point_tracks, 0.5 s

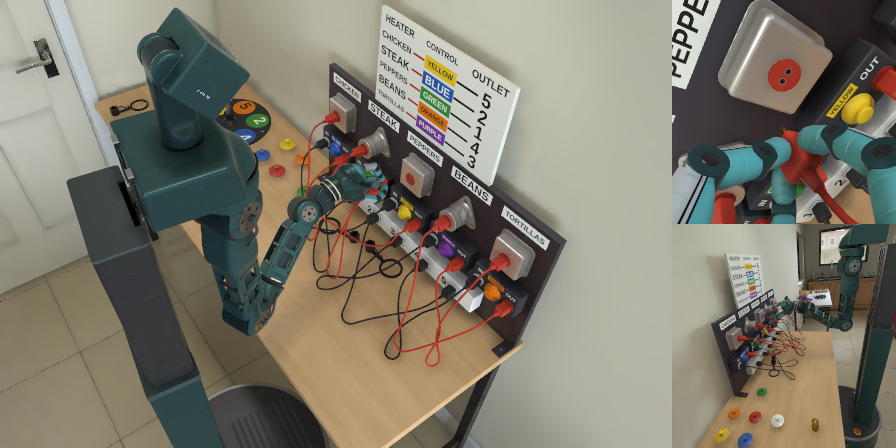R 112 -113 1451, 71 -11 70, -35 80 48, 14, tips 0 -4 150, 18 10 151, -19 11 152. Base. Camera 1308, 1 -68 -73
0: (346.5, 182.0, 1.367)
1: (381.4, 173.5, 1.443)
2: (376.3, 184.5, 1.459)
3: (0.000, -0.004, 0.150)
4: (0.018, 0.010, 0.151)
5: (-0.019, 0.011, 0.152)
base: (0.000, 0.000, 0.000)

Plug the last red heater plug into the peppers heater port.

0: (361.8, 179.7, 1.368)
1: (397.2, 178.9, 1.443)
2: (393.5, 185.3, 1.452)
3: (-0.001, 0.006, 0.144)
4: (-0.014, -0.001, 0.131)
5: (0.014, -0.002, 0.131)
